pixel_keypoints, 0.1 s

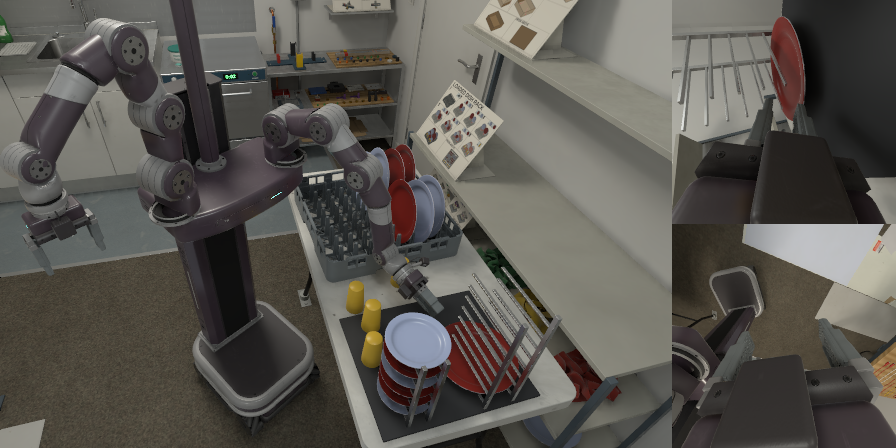R -546 65 897, -3 76 64, -70 45 -56, 94. L 290 250 1248, 62 72 -30, -8 44 89, 32. Base. Camera 1083, 3 -76 -65

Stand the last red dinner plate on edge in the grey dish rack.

R217477500 L565595507591644505597635508 B500500500
